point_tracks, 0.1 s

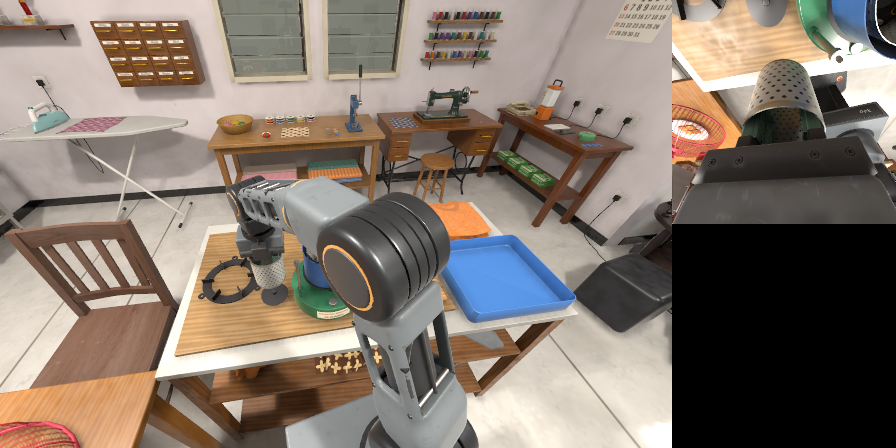R -166 92 624, 0 77 64, 99 -11 13, 33. Base. Camera 744, 0 -76 -64
0: (256.5, 223.1, 0.547)
1: (255.0, 262.6, 0.620)
2: (277.5, 259.7, 0.627)
base: (0.000, 0.000, 0.000)

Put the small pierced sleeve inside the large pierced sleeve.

0: (258.1, 200.1, 0.528)
1: (255.3, 243.8, 0.601)
2: (280.5, 240.8, 0.609)
